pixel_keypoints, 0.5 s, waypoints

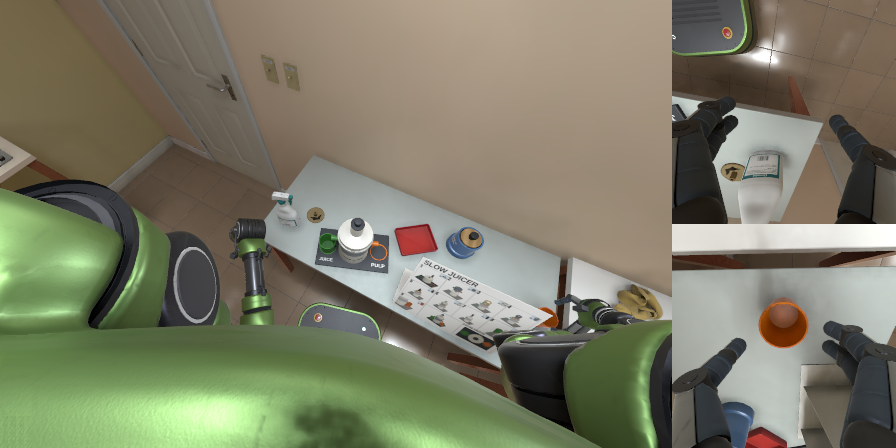R 783 324 785, 0 44 90, -40 82 -40, 85, tips 0 -52 145, 12 51 146, -12 51 146. L -323 94 889, 0 44 90, -93 -33 16, 103, tips 0 60 146, 12 -60 147, -12 -60 147. Base. Camera 964, 0 -44 -90

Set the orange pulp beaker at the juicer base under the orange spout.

R740634566709620553708657561t500503500i500497500m500497500 L407516500404525501433543499t500500500i500500500m500499500 B500500500
